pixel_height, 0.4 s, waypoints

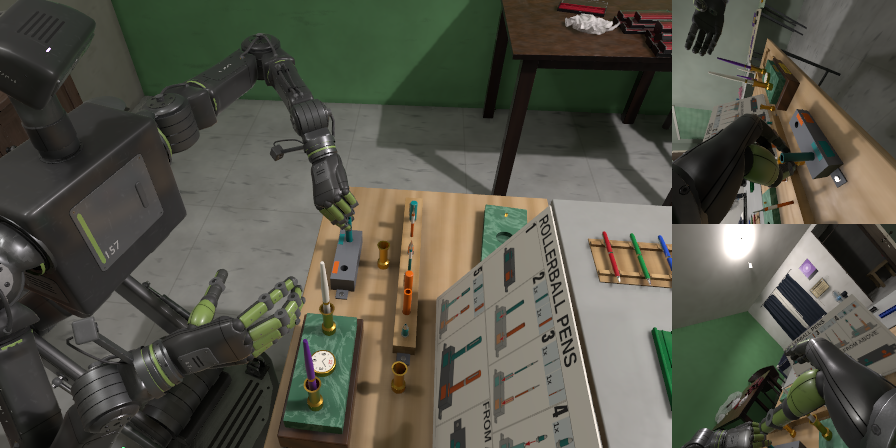R -134 512 424, 41 0 91, 89 -24 -40, 96, tips 15 -12 123, 21 106 124, 4 106 125, -13 107 122, -28 104 102. L -11 711 741, 51 85 -12, 17 4 99, 3, tips 15 -33 124, 16 -58 126, 6 -44 69, -10 -40 62, -21 -40 56. Camera 801, -3 69 72, 100 5 0

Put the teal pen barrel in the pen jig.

R254281289 L347223082500500500497t501495499i501505499m500500501r500500501l500501501
